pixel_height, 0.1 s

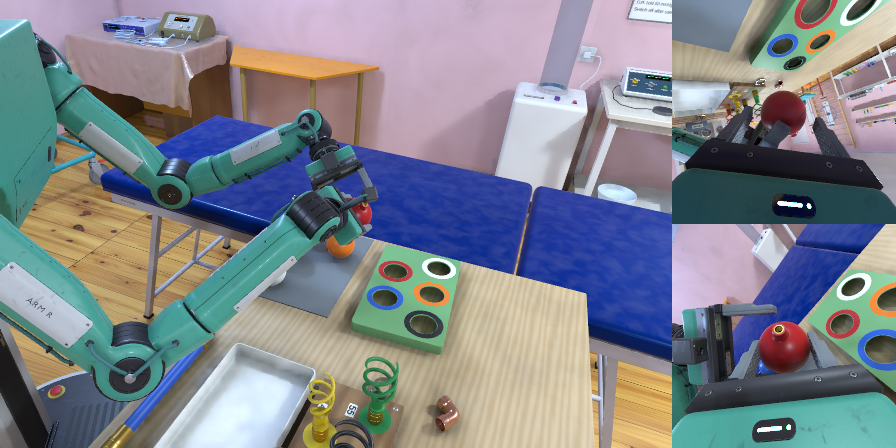R 64 536 872, 41 44 80, 57 56 -60, 68. L 54 524 888, 43 52 -74, 88 -41 22, 90. Camera 731, 2 54 84, 100 -4 0

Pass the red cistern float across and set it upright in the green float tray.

R357214193497501499490 L343186233500500500500
